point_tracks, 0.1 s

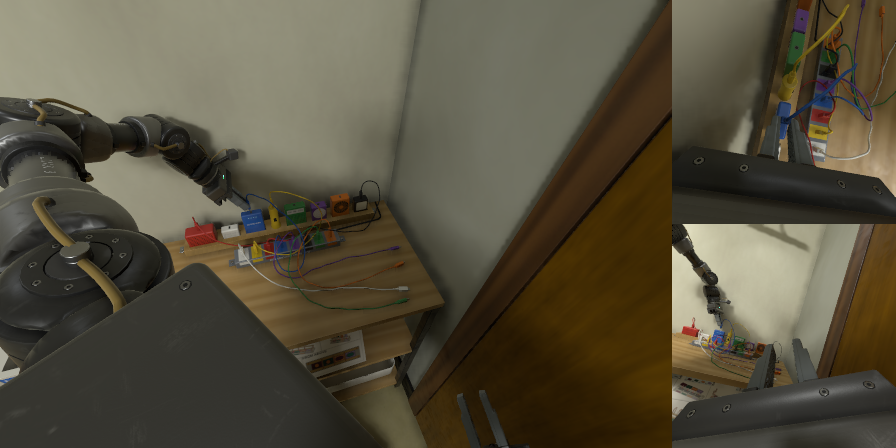R 228 294 494, -24 -91 35, 88 -35 -32, 25. L -268 -60 871, 48 50 72, 28 70 -66, 12. Base. Head 43 46. Camera 727, 0 -69 -72
0: (504.1, 488.3, 0.452)
1: (458.9, 402.3, 0.501)
2: (486.7, 398.0, 0.487)
10: (211.4, 177.6, 0.784)
11: (243.6, 206.2, 0.861)
12: (242.9, 199.1, 0.882)
base: (0.000, 0.000, 0.000)
head: (0.743, 0.805)

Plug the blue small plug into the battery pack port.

0: (504.1, 488.4, 0.452)
1: (458.9, 402.4, 0.501)
2: (486.7, 398.0, 0.487)
10: (211.6, 177.5, 0.785)
11: (243.7, 204.7, 0.865)
12: (243.2, 200.3, 0.878)
